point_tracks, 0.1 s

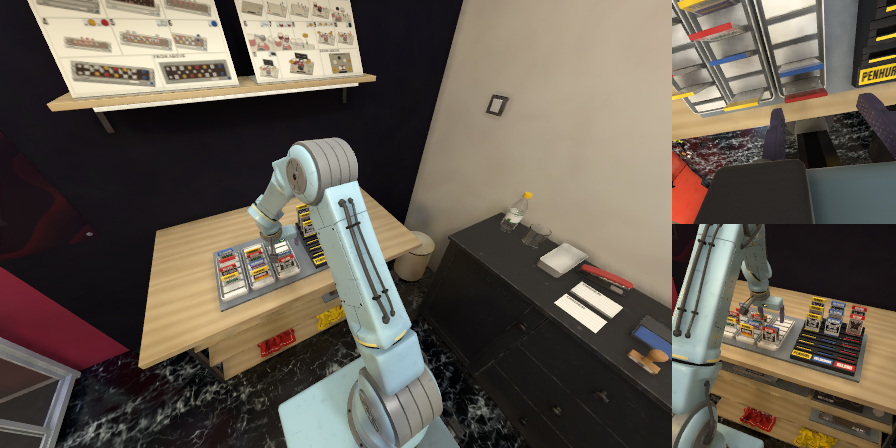R -214 90 790, -7 65 76, 89 -30 34, 72. Base. Camera 739, 0 -76 -65
0: (269.1, 227.0, 0.699)
1: (261.3, 253.1, 0.775)
2: (286.9, 244.2, 0.806)
base: (0.000, 0.000, 0.000)

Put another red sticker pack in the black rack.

0: (268.8, 236.6, 0.716)
1: (261.2, 261.3, 0.791)
2: (286.3, 252.3, 0.822)
